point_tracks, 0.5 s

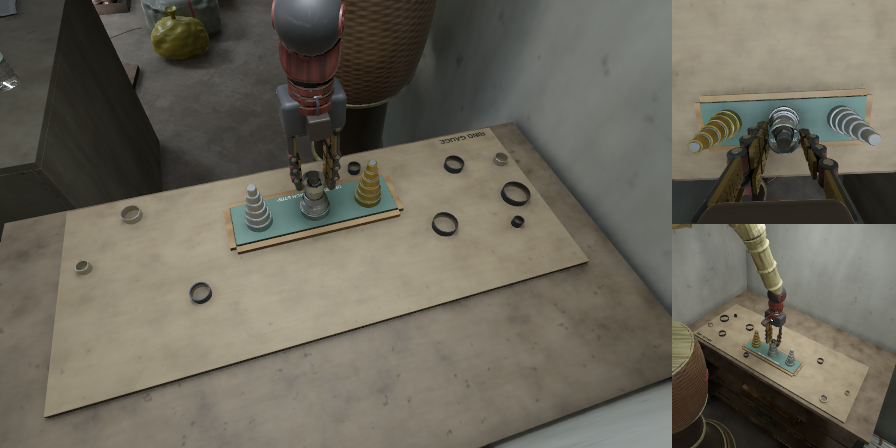R -39 -84 676, -3 57 82, -96 22 -18, 42. Camera 635, 3 -56 -83
0: (311.2, 122.2, 0.577)
1: (329.8, 172.0, 0.682)
2: (295.7, 179.0, 0.670)

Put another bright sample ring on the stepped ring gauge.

0: (311.6, 133.0, 0.594)
1: (327.4, 180.4, 0.698)
2: (298.8, 186.3, 0.688)
